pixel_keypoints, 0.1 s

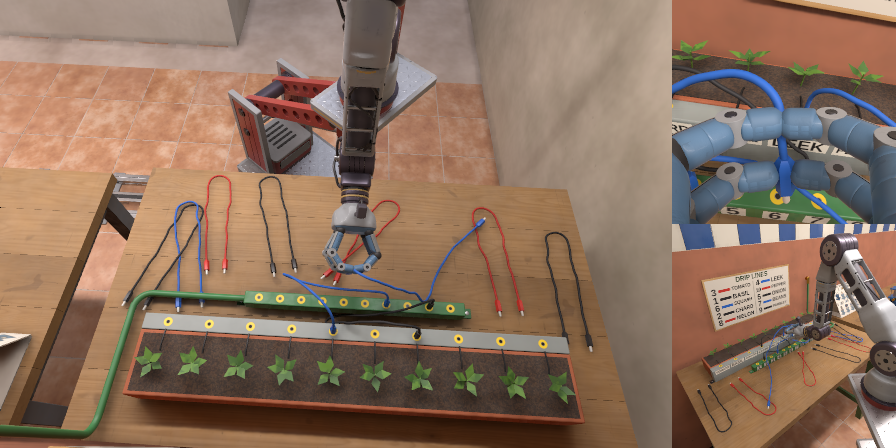R 31 106 831, -6 99 -15, -98 -8 -16, 0, tips 19 -6 129, 18 4 129, -18 11 129, -18 -12 129. Base. Camera 939, 1 -49 -87

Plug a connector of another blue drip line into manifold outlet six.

R512516552514594517504593520t499517487i500474477m500474480r500526482
